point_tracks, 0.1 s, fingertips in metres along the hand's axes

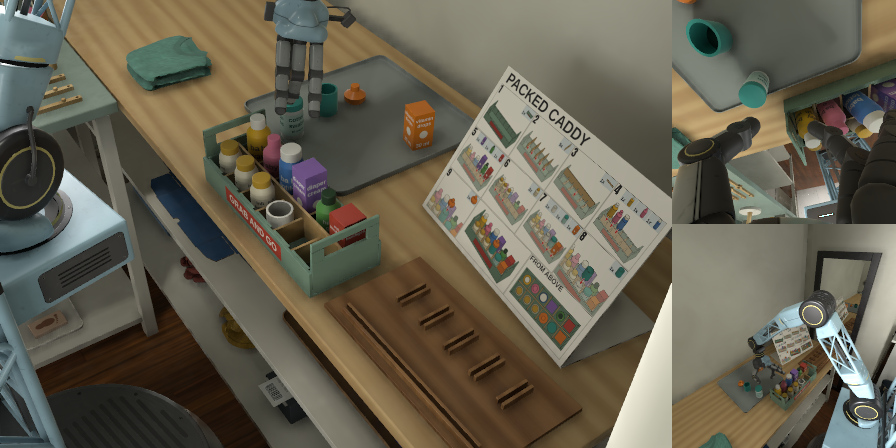R -90 -271 1527, -20 78 59, 16 62 -77, 64, tips 0 -45 176, 30 125 157, 0 43 178, -30 125 157. Base. Camera 1778, 0 -75 -67
0: (298.2, 22.4, 1.456)
1: (285.1, 70.4, 1.560)
2: (290.1, 91.9, 1.495)
3 thumb: (0.000, -0.045, 0.176)
4 index: (0.030, 0.125, 0.157)
5 middle: (0.000, 0.043, 0.178)
6 ring: (-0.030, 0.125, 0.157)
base: (0.000, 0.000, 0.000)

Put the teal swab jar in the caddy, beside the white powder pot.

0: (301.8, 24.8, 1.503)
1: (286.5, 70.1, 1.607)
2: (292.3, 91.9, 1.543)
